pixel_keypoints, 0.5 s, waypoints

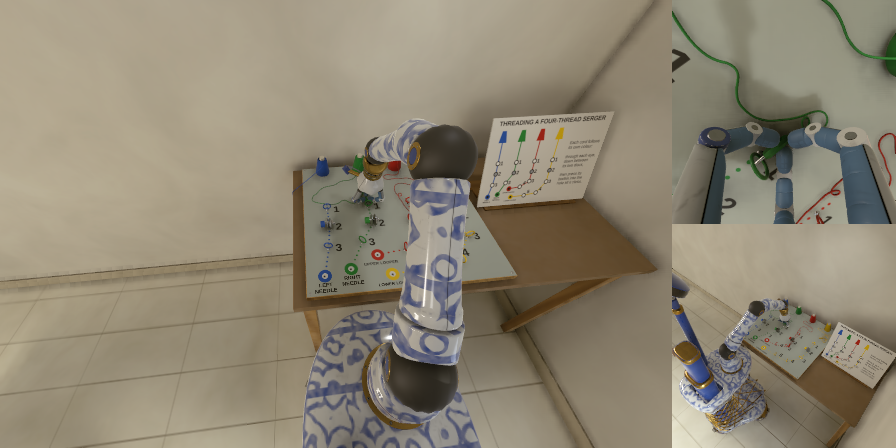R 112 -94 898, -2 43 90, 84 -48 25, 11, tips 0 -14 132, 12 7 132, -11 7 132. Base. Head -6 51. Camera 1431, 0 -62 -78

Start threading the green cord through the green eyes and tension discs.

R533414493526447495530444492t500501499i499500500m501499499 B500500500 E501500
